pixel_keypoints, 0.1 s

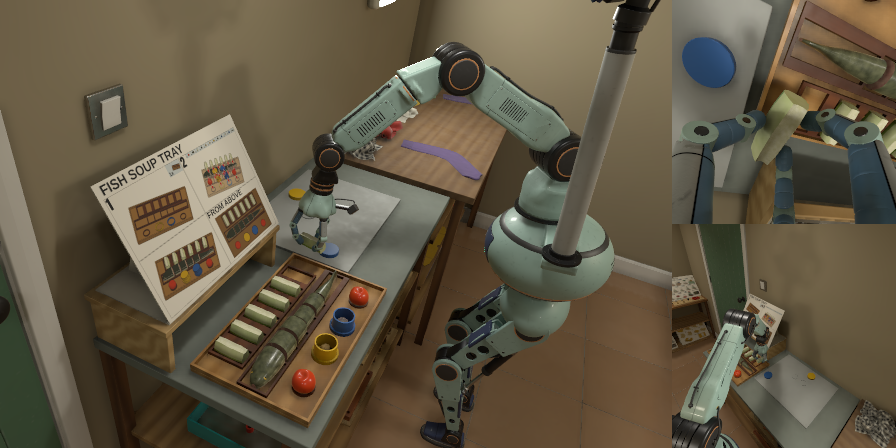R -66 45 1319, -19 86 48, -53 32 -79, 37, tips 0 -28 147, 23 13 146, -22 13 146. Base. Camera 885, 11 -82 -56

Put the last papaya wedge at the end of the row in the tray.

R472486483468542479461552486t500509497i498494499m502494499 B500500500
